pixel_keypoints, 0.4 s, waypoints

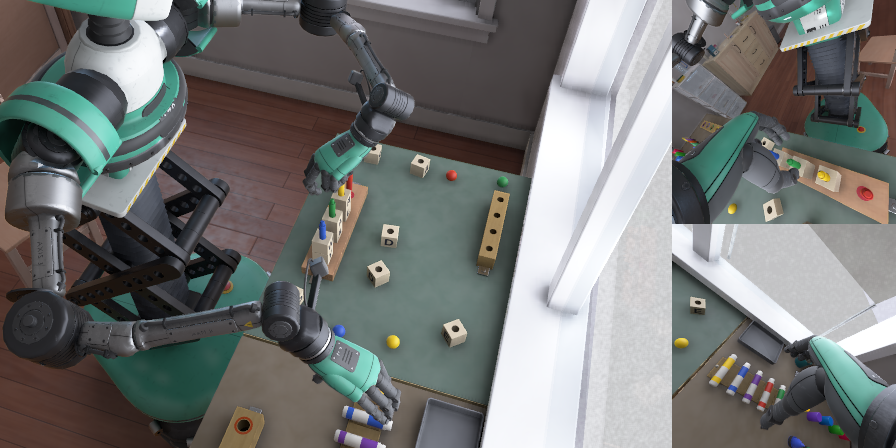R 29 253 1039, -1 63 77, 95 24 -18, 96, tips 15 -12 123, 21 106 124, 4 106 125, -13 107 122, -28 104 102. L -11 -84 1330, -5 55 83, 90 -34 28, 46, tips 15 -17 124, 24 -77 125, 6 -78 125, -9 -40 66, -22 -39 59. Base. Camera 1157, 1 -63 -78

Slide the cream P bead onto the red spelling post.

R519687499482726500554760499t500500500 L487418467481459476471500455t500500500i500501500m500501500r500500500l500500500 B500499500
